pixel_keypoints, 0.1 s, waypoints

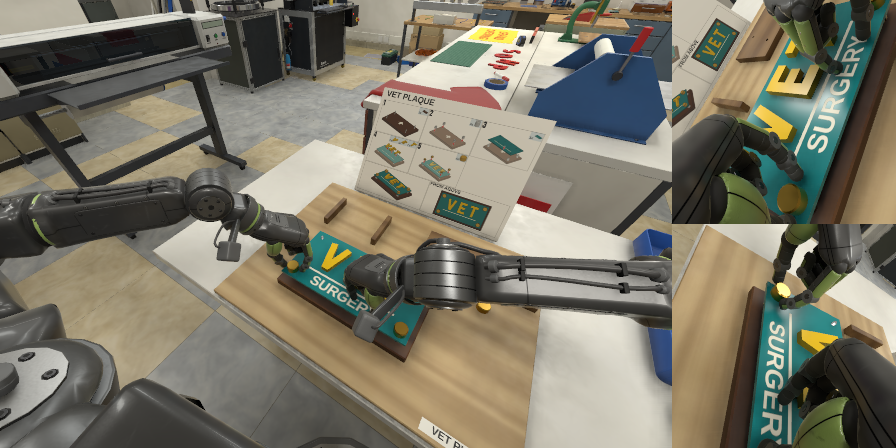R 48 147 504, 0 71 71, -61 -56 56, 19, tips 15 23 124, 15 70 126, 6 44 74, -10 40 66, -21 39 60. L -88 83 566, 0 71 70, -96 20 -21, 10, tips 4 -29 124, 27 -63 125, 7 -44 70, -10 -42 63, -22 -41 56. Base. Camera 529, 0 -72 -70

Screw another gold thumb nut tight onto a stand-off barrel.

R531568521533637517519614517t503502500i499503500m500500500r500500500l500500499 L449497499450561501462557498t514495499i489505499m500500499r500500499l501500499 B500500501
